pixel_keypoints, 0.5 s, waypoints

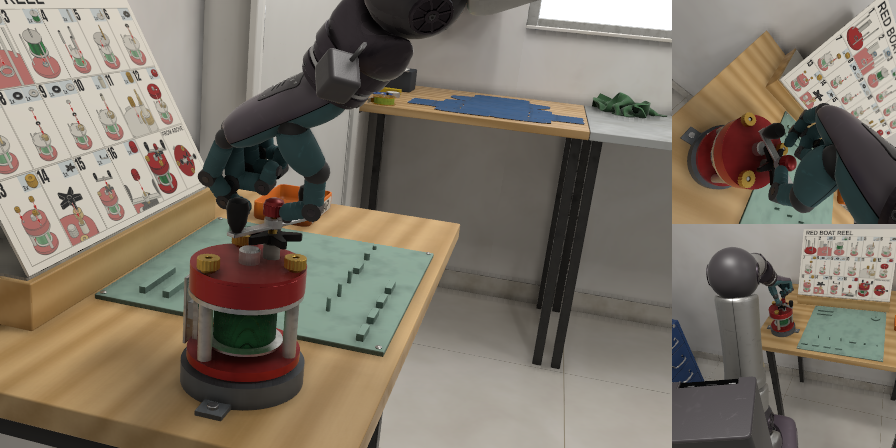R -61 -4 670, -2 86 51, -96 -16 23, 14, tips 15 26 108, 17 66 108, 7 44 74, -10 40 66, -21 39 60. Base. Camera 339, 8 -95 -29

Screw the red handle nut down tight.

R452294528469489527438481525t502503499i500499499m500500500l501500500 B501500501
